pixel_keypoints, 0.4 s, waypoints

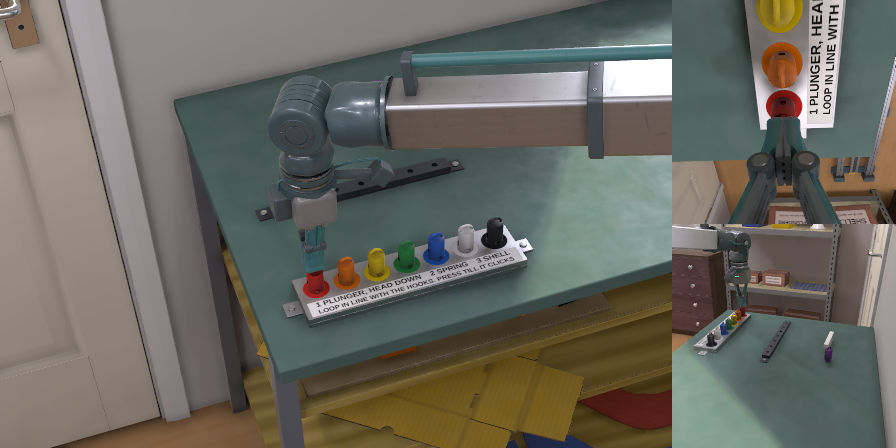R -28 45 1429, 4 74 68, 31 63 -71, 0. Base. Camera 1059, -5 -74 -67

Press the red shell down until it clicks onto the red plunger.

R471445500475541501480560499 B500500500
